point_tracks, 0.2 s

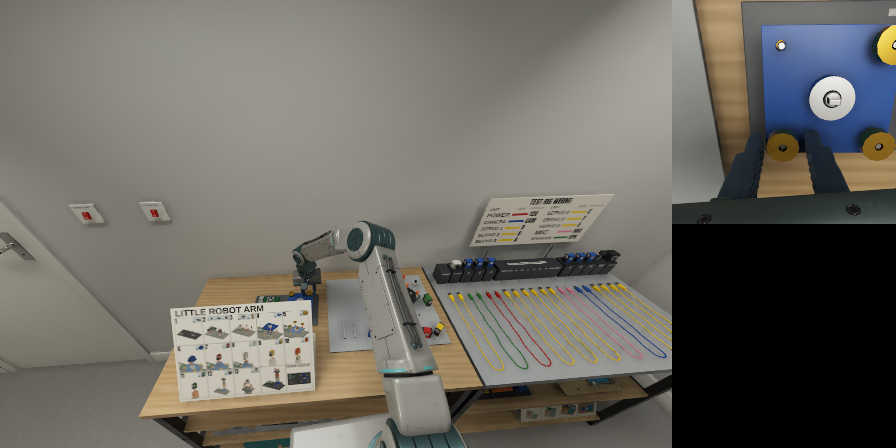R -115 293 959, 1 82 58, -99 7 -9, 34. Base. Camera 858, 0 -82 -57
0: (305.8, 272.0, 0.890)
1: (314.5, 290.7, 0.962)
2: (301.8, 292.0, 0.957)
base: (0.000, 0.000, 0.000)

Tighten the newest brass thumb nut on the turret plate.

0: (305.7, 272.0, 0.890)
1: (310.5, 291.2, 0.960)
2: (305.8, 291.7, 0.958)
